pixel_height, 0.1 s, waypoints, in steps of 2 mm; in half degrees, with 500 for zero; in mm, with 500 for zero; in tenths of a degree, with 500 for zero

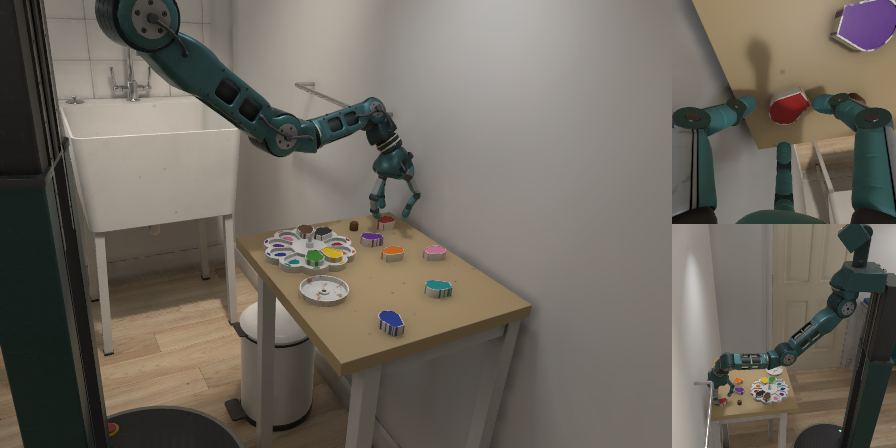R 166 497 1227, 1 100 0, -97 1 23, 68, tips 0 -42 153, 37 21 153, -36 21 153. Base. Camera 1344, 3 41 91, 100 -7 0

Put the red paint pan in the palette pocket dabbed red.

R387210422501500499501t500499500i499500500m500500500 B500500499
